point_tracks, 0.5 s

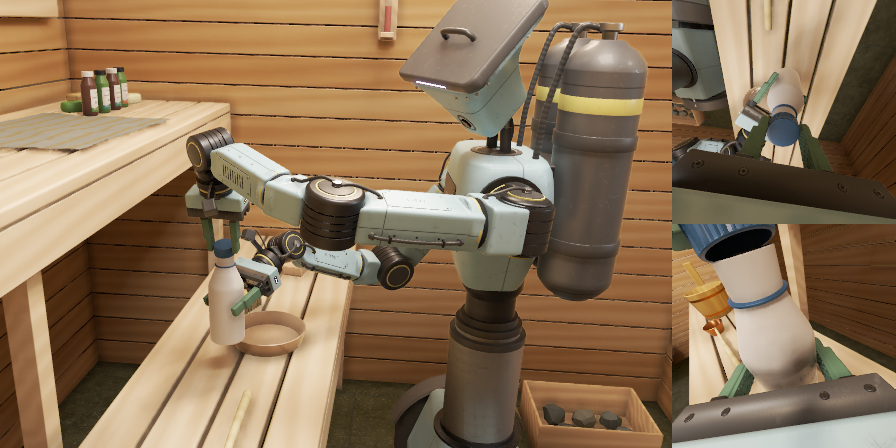R -233 165 1296, -58 54 -62, -79 -19 58, 72. L -225 42 1257, 2 86 51, -98 -8 18, 41. Camera 707, 3 -95 -30
0: (259.9, 269.1, 1.371)
1: (237.8, 308.9, 1.270)
2: (207.0, 297.2, 1.323)
10: (215.6, 190.8, 1.197)
11: (207.9, 242.7, 1.263)
12: (237.0, 245.5, 1.252)

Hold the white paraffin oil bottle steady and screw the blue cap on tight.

0: (260.0, 268.8, 1.371)
1: (237.2, 308.3, 1.271)
2: (207.7, 297.1, 1.322)
10: (218.7, 190.8, 1.213)
11: (209.6, 245.0, 1.268)
12: (236.8, 247.6, 1.258)
